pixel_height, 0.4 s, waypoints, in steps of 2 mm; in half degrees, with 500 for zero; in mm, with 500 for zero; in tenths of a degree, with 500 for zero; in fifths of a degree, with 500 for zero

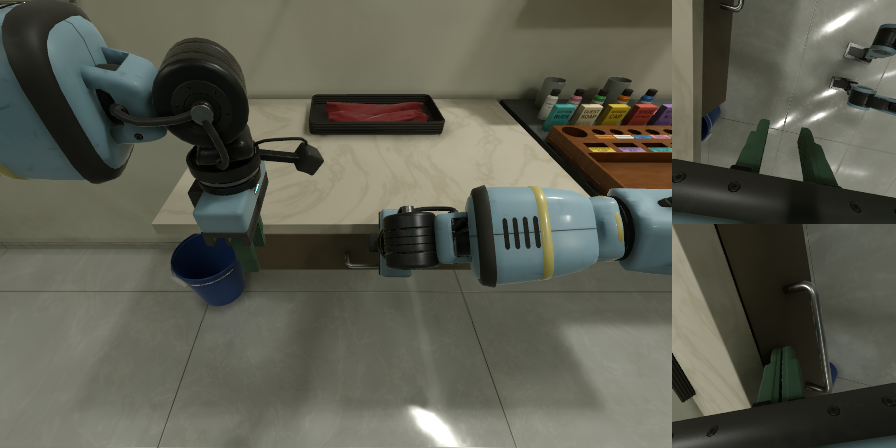R 100 444 387, 1 77 64, -1 64 -77, 0. L -111 301 251, 0 100 0, 0 0 -100, 34. Base. Head 0 45. Camera 1200, 0 71 71, 100 0 0

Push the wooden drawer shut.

R386247386498500500516 L253250449500500500525 B500500500
